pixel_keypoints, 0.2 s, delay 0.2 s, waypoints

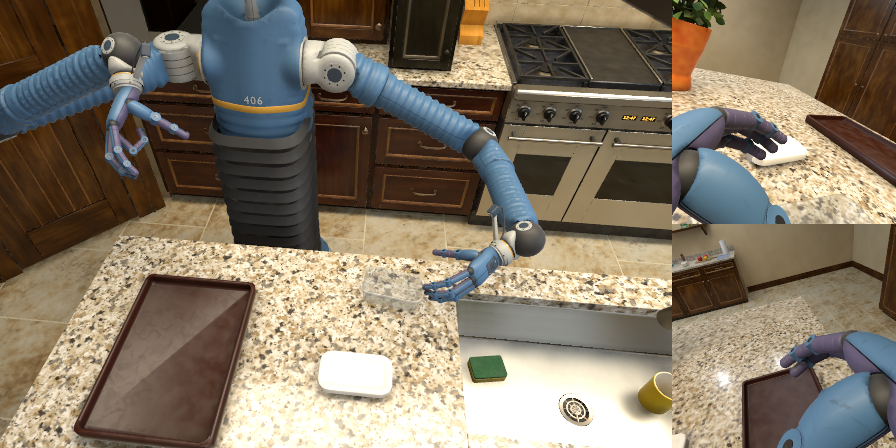R -367 -148 953, 66 74 15, -59 64 -49, 116, tips 15 -27 139, 24 111 142, 6 111 142, -9 31 71. L 236 111 1116, -88 15 45, 30 -57 77, 116, tips 15 27 139, 23 -111 142, 6 -111 142, -11 -112 137. Camera 1024, 0 -69 -72

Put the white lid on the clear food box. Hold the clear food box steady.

R282326499348366500297421500t500500500i499500500r500500500 L650585532602566525597622526
